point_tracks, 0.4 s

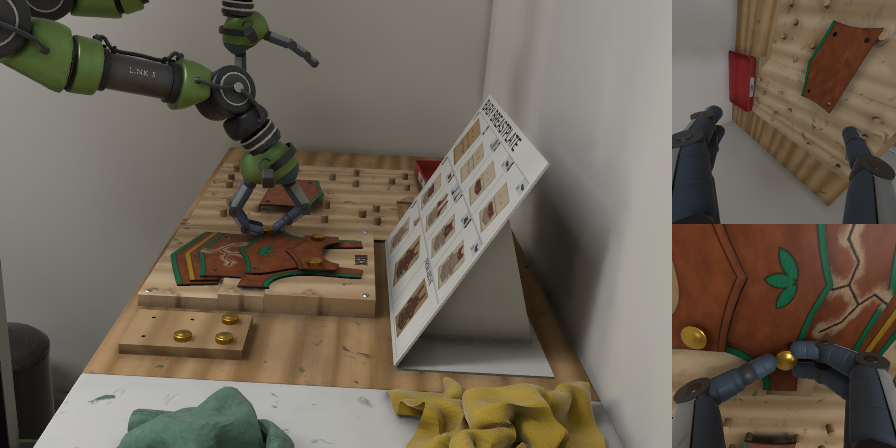R -109 16 1271, -6 94 33, -99 -1 -15, 13, tips 0 -16 128, 12 15 130, -12 14 130. L -108 -273 1524, 54 75 38, -82 57 5, 126, tips 0 75 145, 12 -74 147, -12 -74 147. Base. Camera 453, 4 -94 -33
0: (268.8, 160.5, 1.231)
1: (276.9, 233.1, 1.273)
2: (256.3, 233.1, 1.268)
3: (0.000, -0.016, 0.128)
4: (0.012, 0.015, 0.130)
5: (-0.012, 0.014, 0.130)
10: (242.0, 28.4, 1.478)
11: (247.7, 102.9, 1.527)
12: (309.8, 58.8, 1.520)
13: (0.000, 0.075, 0.145)
14: (0.012, -0.074, 0.147)
15: (-0.012, -0.074, 0.147)
base: (0.000, 0.000, 0.000)

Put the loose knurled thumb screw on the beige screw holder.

0: (268.7, 154.3, 1.228)
1: (273.3, 227.2, 1.270)
2: (260.8, 227.2, 1.266)
3: (0.000, -0.012, 0.127)
4: (0.012, 0.011, 0.128)
5: (-0.012, 0.012, 0.129)
10: (241.9, 28.4, 1.478)
11: (247.7, 102.9, 1.527)
12: (309.8, 58.8, 1.520)
